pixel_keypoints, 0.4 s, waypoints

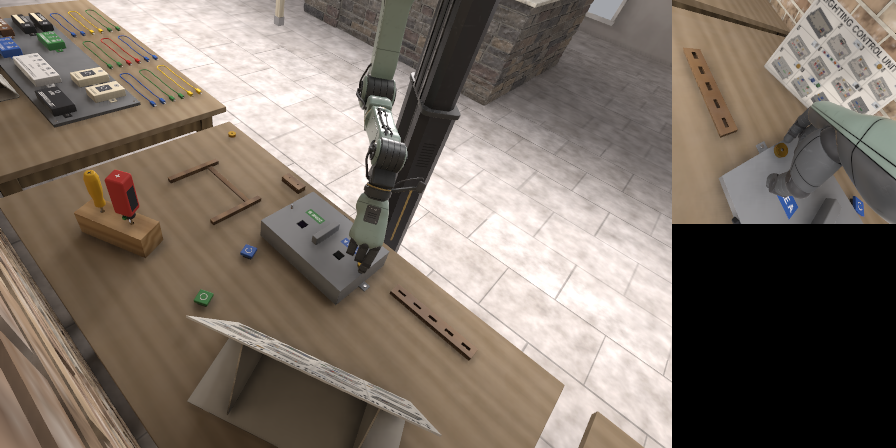R 76 78 991, -14 59 79, -24 75 -61, 39, tips 20 18 149, 19 100 150, 8 52 90, -13 48 79. Base. Camera 835, 17 -69 -71

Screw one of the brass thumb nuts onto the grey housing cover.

R540501499530535492526558493t500507499i501493500m500500499r500501500 B500500500
